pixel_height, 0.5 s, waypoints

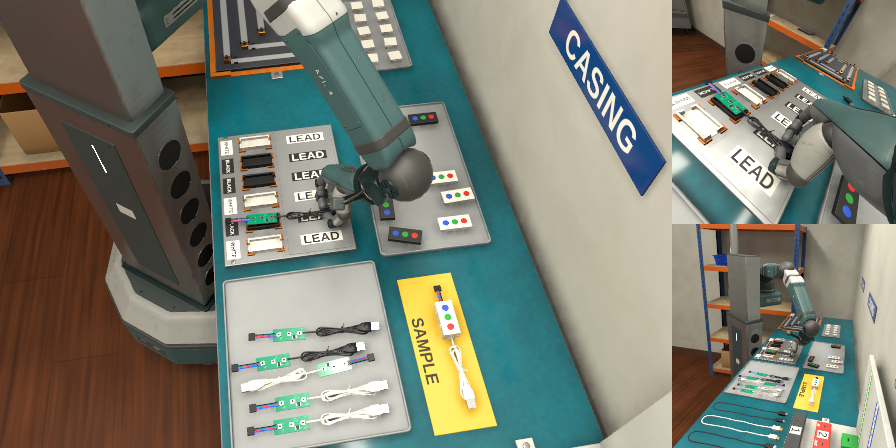R -26 835 595, -32 93 -16, -35 4 93, 4, tips 19 33 107, 18 59 107, 7 45 63. Base. Camera 846, -1 82 57, 100 1 0

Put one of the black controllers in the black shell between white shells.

R324212017500500500496t500503498i501496498m500500501 B500500500
